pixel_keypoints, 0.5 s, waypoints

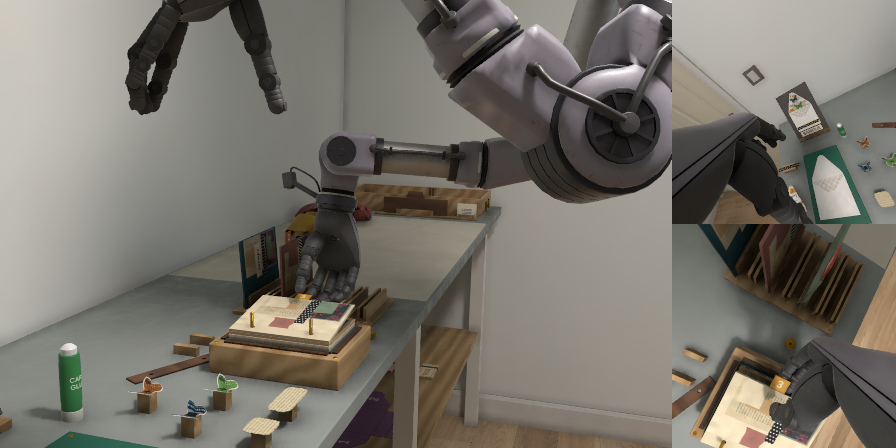R -48 108 1164, -38 74 -55, 29 66 69, 21, tips 15 28 123, 22 64 125, 5 64 125, -12 64 121, -32 64 109. L -113 -113 685, -1 98 19, 100 2 -3, 96, tips 15 12 123, 26 -105 124, 5 -106 125, -16 -106 122, -40 -102 103. Base. Camera 407, 1 -98 -18

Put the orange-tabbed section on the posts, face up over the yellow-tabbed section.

R501492525474570529480590528t500501501i500500500m500500501r500501500l499502500 L374124500 B500500500
